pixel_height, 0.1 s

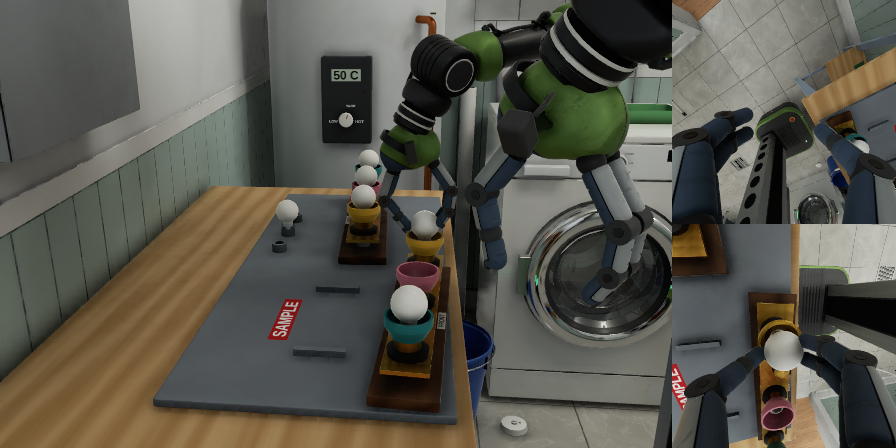R 132 339 993, 21 98 -1, 98 -21 -5, 35, tips 0 -29 145, 12 24 146, -12 24 146. L 156 199 470, 0 100 0, -73 0 69, 67, tips 0 43 145, 12 -42 147, -12 -41 147. Base. Camera 470, 0 33 94, 100 1 0

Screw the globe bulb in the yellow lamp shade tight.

R423218130500538500485t500505499i500496499m500496499 L545264271500500500501t500500500i500500500m500500500
